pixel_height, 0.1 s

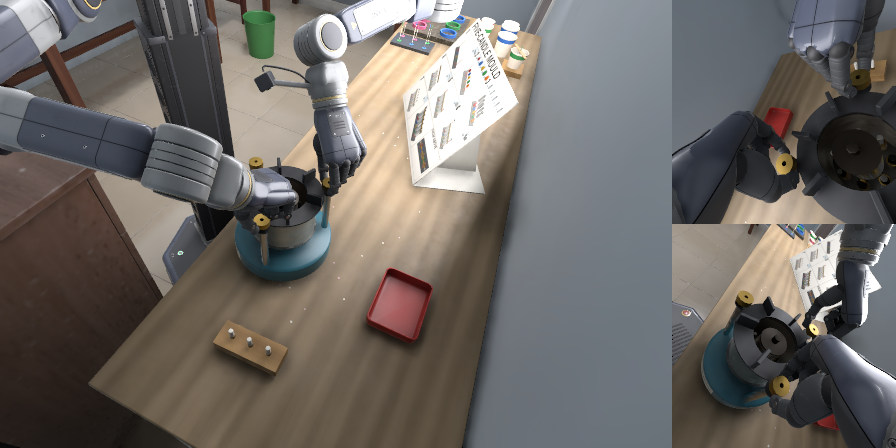R -76 477 387, 1 100 0, 60 0 80, 12, tips 15 29 124, 15 67 125, 7 45 62, -10 43 56, -22 42 51. L 33 478 486, 0 100 0, -40 0 91, 11, tips 16 -29 124, 17 -64 125, 7 -45 63, -10 -43 56, -22 -42 51. Base. Camera 649, 8 77 63, 100 -10 0

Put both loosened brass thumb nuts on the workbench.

R261220172500505500504t501497500i500503500m500500500r500500500l501500500 L327183172500500500489t503482495i502515495m500500500r500501500l501500500 B500500500
